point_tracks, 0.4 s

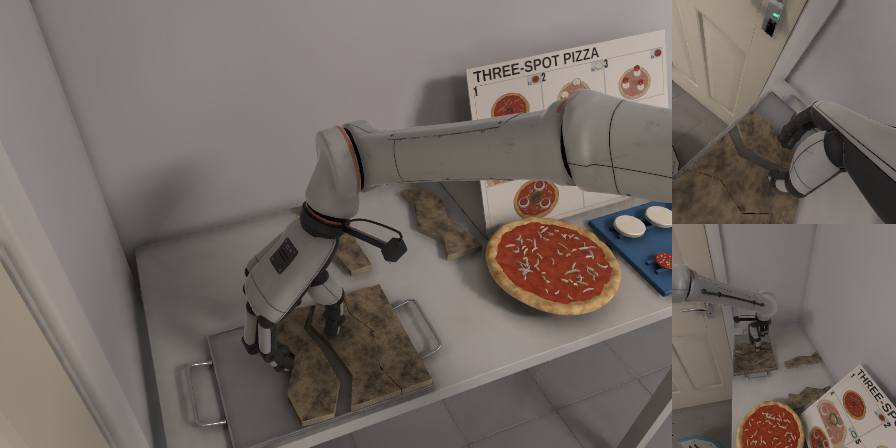R -40 170 835, 19 68 71, -87 46 -21, 55, tips 22 31 177, 33 109 178, 9 106 178, -14 59 85, -30 55 78. Base. Camera 726, -1 -74 -68
0: (287.2, 290.2, 0.750)
1: (330.0, 326.8, 0.843)
2: (284.8, 352.4, 0.827)
3: (0.022, 0.031, 0.177)
4: (0.033, 0.109, 0.178)
5: (0.009, 0.106, 0.178)
6: (-0.014, 0.059, 0.085)
7: (-0.030, 0.055, 0.078)
base: (0.000, 0.000, 0.000)

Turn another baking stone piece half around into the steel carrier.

0: (296.0, 288.6, 0.754)
1: (335.9, 326.1, 0.846)
2: (295.8, 349.5, 0.832)
4: (0.034, 0.098, 0.178)
5: (0.009, 0.101, 0.178)
6: (-0.014, 0.058, 0.089)
7: (-0.030, 0.055, 0.081)
